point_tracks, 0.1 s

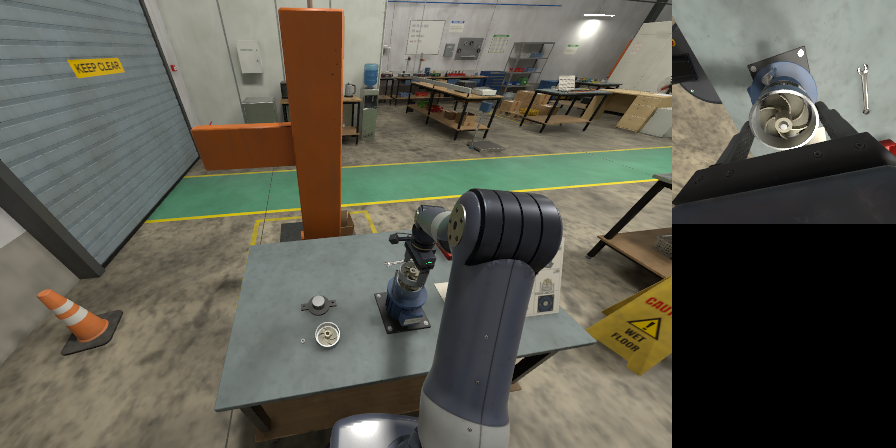R 257 160 750, 0 79 61, -15 -61 78, 88. Base. Camera 1580, 0 -79 -61
0: (420.2, 244.8, 0.677)
1: (418.9, 284.1, 0.708)
2: (405.5, 259.1, 0.792)
base: (0.000, 0.000, 0.000)

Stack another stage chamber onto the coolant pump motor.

0: (419.2, 248.8, 0.687)
1: (417.2, 286.0, 0.723)
2: (405.4, 263.3, 0.799)
